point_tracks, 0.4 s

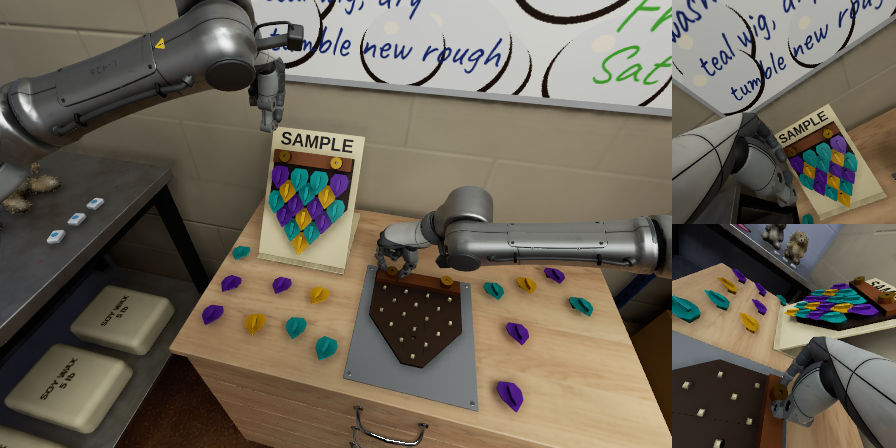R 128 102 739, 1 72 69, -87 -34 36, 11, tips 15 32 134, 16 70 136, 7 47 80, -11 44 71. L -105 -173 567, 0 72 69, -9 69 -72, 5, tips 17 -35 122, 19 -66 124, 7 -47 80, -11 -44 71. Base. Camera 631, 0 -72 -69
0: (398.7, 230.6, 0.656)
1: (398.3, 271.2, 0.734)
2: (385.5, 265.8, 0.745)
3: (0.015, 0.032, 0.134)
4: (0.016, 0.070, 0.136)
5: (0.007, 0.047, 0.080)
6: (-0.011, 0.044, 0.071)
10: (263.4, 46.5, 0.484)
11: (272.2, 126.1, 0.558)
12: (275.5, 119.4, 0.575)
13: (0.017, -0.035, 0.122)
14: (0.019, -0.066, 0.124)
15: (0.007, -0.047, 0.080)
16: (-0.011, -0.044, 0.071)
base: (0.000, 0.000, 0.000)

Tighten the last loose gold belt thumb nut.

0: (398.5, 231.2, 0.657)
1: (395.7, 271.2, 0.735)
2: (387.8, 267.1, 0.743)
3: (0.020, 0.066, 0.119)
4: (0.023, 0.036, 0.120)
5: (0.007, 0.047, 0.077)
6: (-0.011, 0.044, 0.068)
10: (263.2, 46.5, 0.484)
11: (272.2, 126.1, 0.558)
12: (275.4, 119.4, 0.575)
15: (0.007, -0.047, 0.081)
